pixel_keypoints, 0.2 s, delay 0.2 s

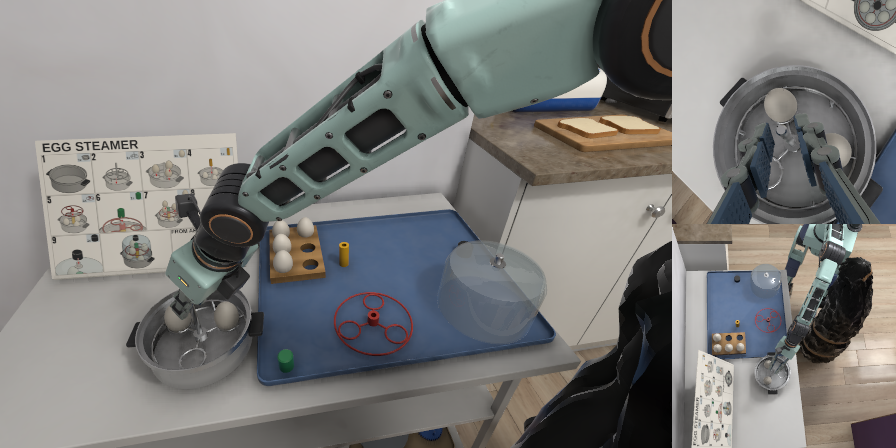R -234 125 566, -48 52 71, 51 -49 70, 24. Base. Camera 544, 0 -82 -57

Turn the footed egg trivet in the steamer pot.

R372566500350619515360607485
